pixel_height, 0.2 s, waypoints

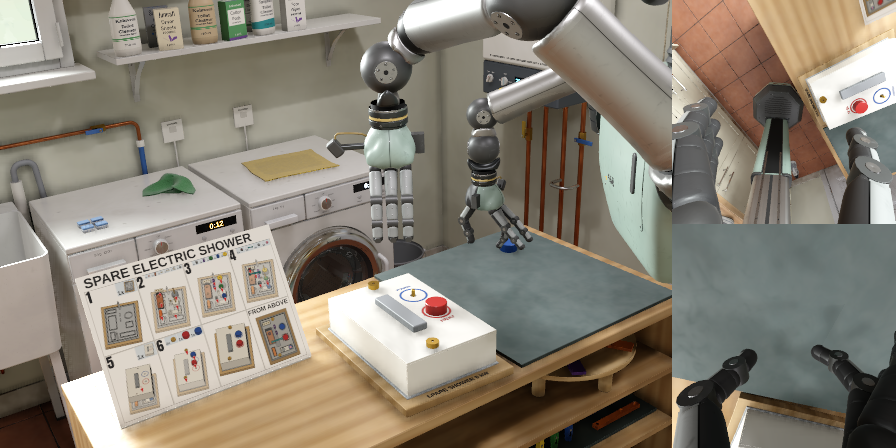R 314 780 1723, 2 100 -2, 82 -3 -57, 56, tips 0 -37 145, 23 102 129, 0 36 147, -23 101 130. L 60 463 1145, 0 100 0, 5 0 100, 126, tips 0 76 145, 23 -74 147, 0 -74 147, -23 -74 147. Base. Camera 903, -2 38 92, 100 6 0

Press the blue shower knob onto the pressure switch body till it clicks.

R492232114500483501501t500500499i500500500m500500499r500501499 L391213440 B500500500
